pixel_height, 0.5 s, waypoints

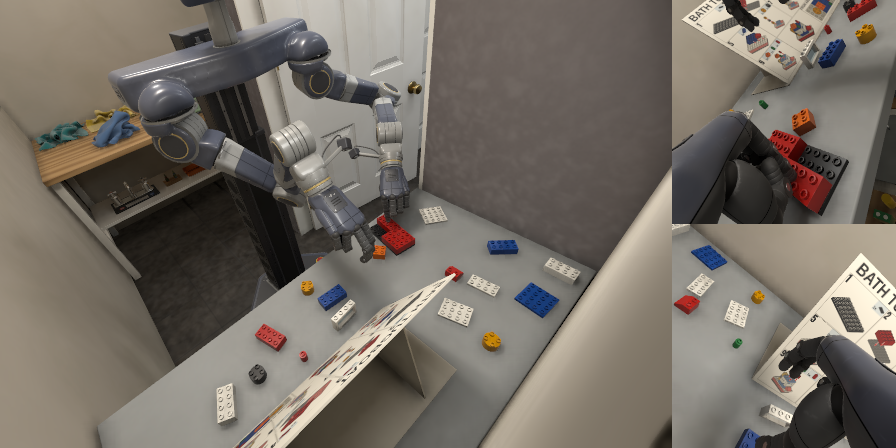R -29 489 463, 0 100 0, 67 0 -75, 72, tips 15 3 125, 24 90 125, 6 90 125, -10 40 66, -21 40 60. L 73 611 668, -1 97 -26, 6 26 96, 0, tips 21 -44 80, 17 -48 125, 6 -43 75, -10 -41 66, -23 -38 59. Base. Camera 651, -9 67 73, 99 13 0

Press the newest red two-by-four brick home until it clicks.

R350244162500500500501i500500500m500500500r500500500l500500500 L388222021t501499500i500500500m500500500r500500500l500500500 B500500500
